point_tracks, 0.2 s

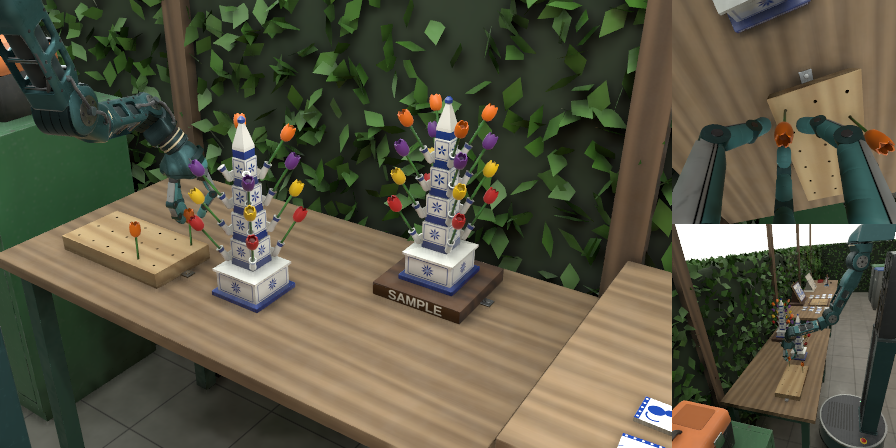R -323 -26 1658, 1 89 45, -99 6 -9, 35, tips 0 -26 152, 22 13 152, -22 13 152. Base. Camera 836, -1 -89 -45
0: (181.9, 160.2, 1.604)
1: (200.2, 210.5, 1.660)
2: (174.7, 211.9, 1.655)
3: (0.000, -0.026, 0.152)
4: (0.022, 0.013, 0.152)
5: (-0.022, 0.013, 0.152)
base: (0.000, 0.000, 0.000)

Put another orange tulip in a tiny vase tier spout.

0: (181.7, 161.5, 1.605)
1: (200.2, 211.6, 1.661)
2: (174.8, 213.1, 1.657)
5: (-0.023, 0.013, 0.152)
